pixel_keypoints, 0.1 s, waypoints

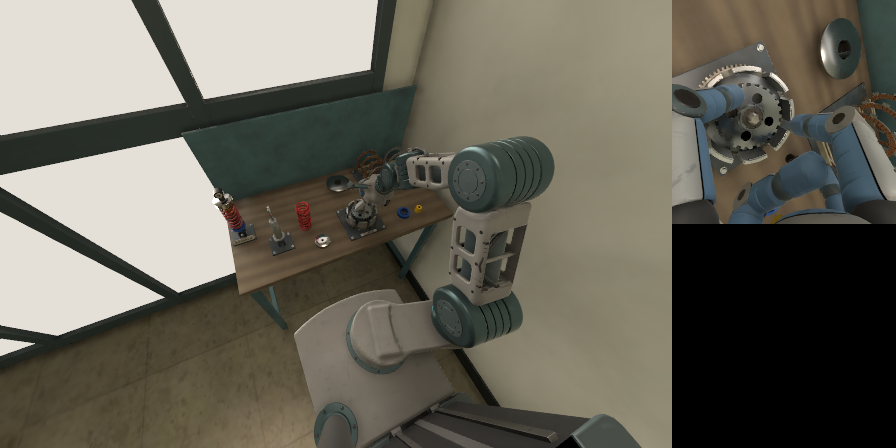R 119 -99 854, -18 13 98, 72 -66 22, 107, tips 0 -64 157, 22 0 158, 0 62 158, 24 0 98. Base. Camera 750, 0 -59 -81

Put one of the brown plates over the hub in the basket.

R554440500533472512541420483t500500500i500500500m500500500r500500501 B499500500
